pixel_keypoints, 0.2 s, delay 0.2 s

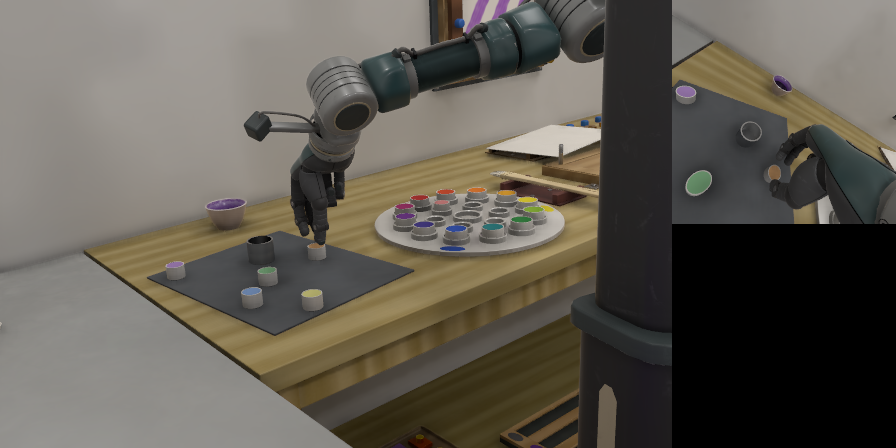R -29 8 1036, 7 95 31, -34 -27 90, 27, tips 16 26 125, 24 67 125, 6 68 125, -10 40 66, -21 39 60. Base. Camera 372, -7 -95 -31

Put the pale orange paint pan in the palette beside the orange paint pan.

R473390502484523504475510500t500500500i500500500m500500500r500500500l500501500 B500500500
